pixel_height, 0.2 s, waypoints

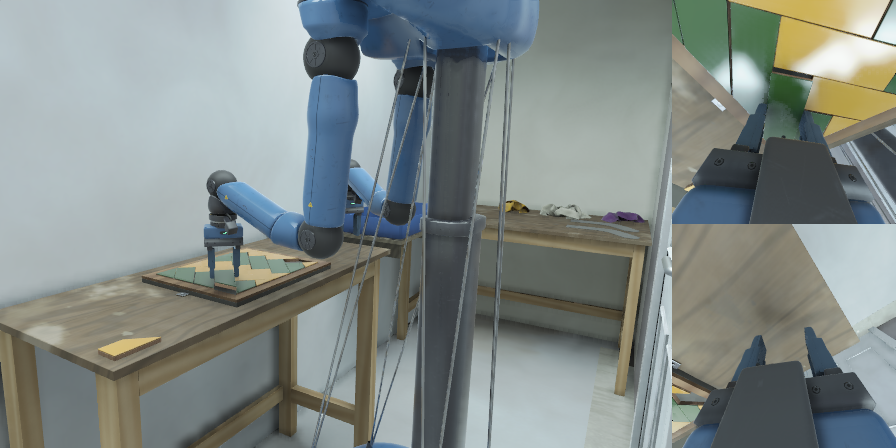R 51 340 1681, 0 100 0, 87 0 49, 57. L -278 350 1191, 0 100 0, 97 0 26, 49. Base. Camera 388, 0 18 98, 100 -2 0

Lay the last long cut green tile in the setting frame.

R348232047500500499500 L223271037501502500490 B500500500
